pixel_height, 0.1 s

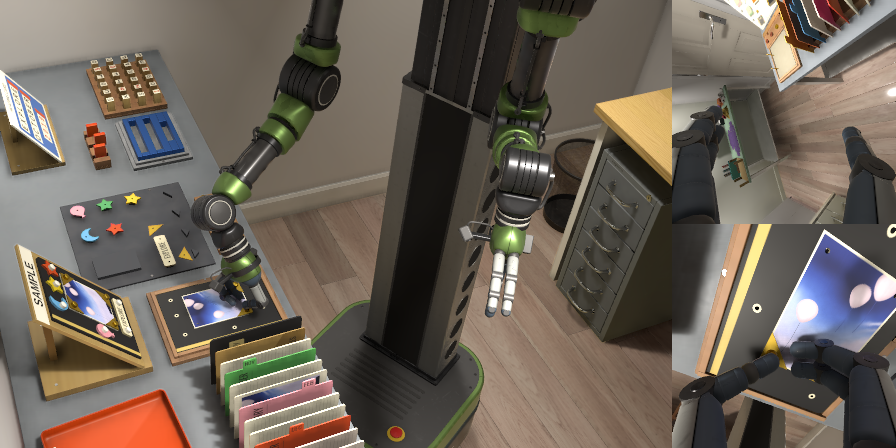R -96 1418 1264, 0 100 -1, -83 1 56, 10, tips 0 -13 130, 12 14 130, -12 14 131. L 352 1094 998, -16 65 -74, 13 76 64, 126, tips 0 75 145, 12 -74 147, -12 -74 147. Base. Camera 1434, 5 68 73, 100 -8 0

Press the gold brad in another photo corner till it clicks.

R240300028501500500519t500482509i500500500m500500500 L493307340500500500500 B500500500
